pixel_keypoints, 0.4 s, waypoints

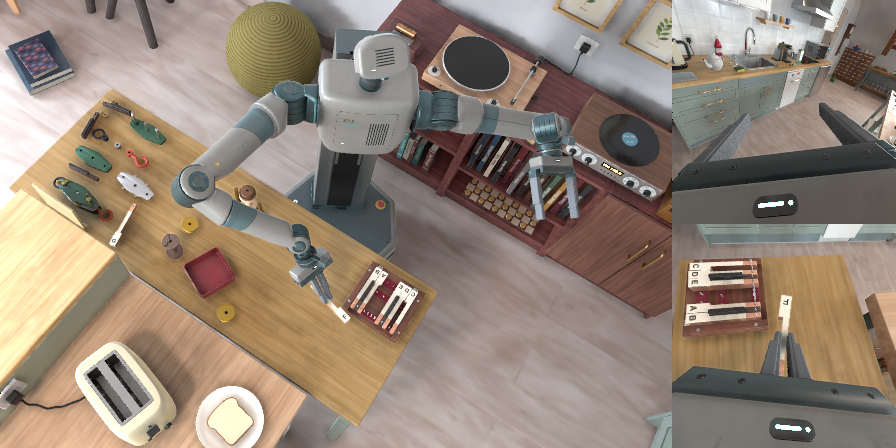R -31 234 1926, 31 74 60, -73 59 -34, 11. L 631 -27 1720, 9 99 -9, -87 4 -48, 128. Base. Camera 1945, 8 -41 -91

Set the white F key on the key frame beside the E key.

R487582495506604501504612502 L714423500701486500737483500 B500500500
